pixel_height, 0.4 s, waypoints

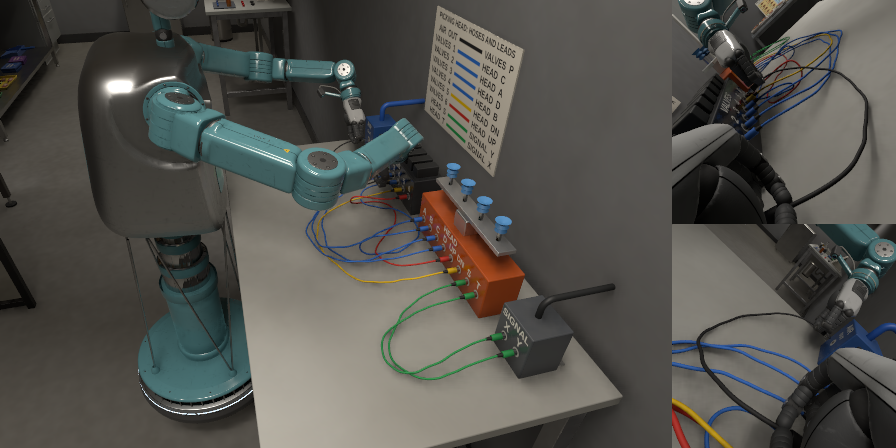R 115 660 1066, -1 100 6, -21 -6 98, 0, tips 17 38 105, 20 52 107, 6 45 63. L 59 679 1339, 3 99 -11, -36 12 93, 0, tips 16 -38 106, 19 -53 109, 6 -45 63. Base. Camera 716, 0 60 80, 100 0 0

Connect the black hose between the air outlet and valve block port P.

R377183056501500500500t501511494i501490494m500500500 L354143035500494503500t503487493i503512492m500501500 B501501500
